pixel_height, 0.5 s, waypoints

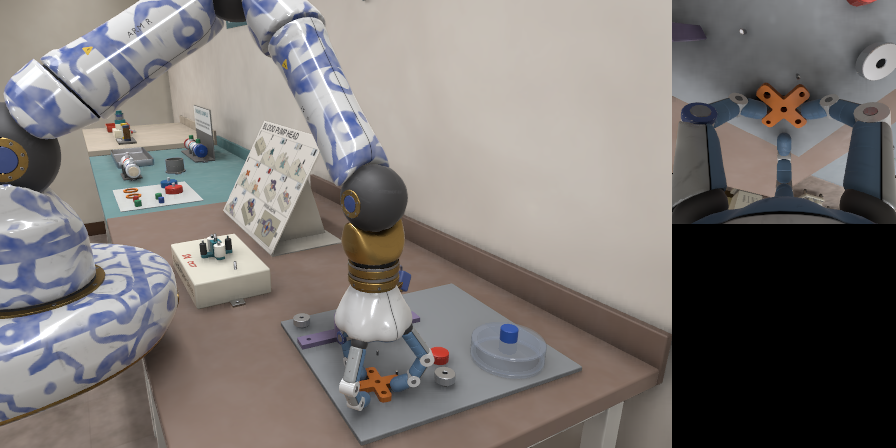R 40 400 537, 0 100 0, 52 -1 -85, 42, tips 0 -29 133, 25 14 132, -25 15 133. Base. Camera 411, -1 31 95, 100 2 0

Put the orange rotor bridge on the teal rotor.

R372392008500500500492t500506500i496498501m504497500 B500500500
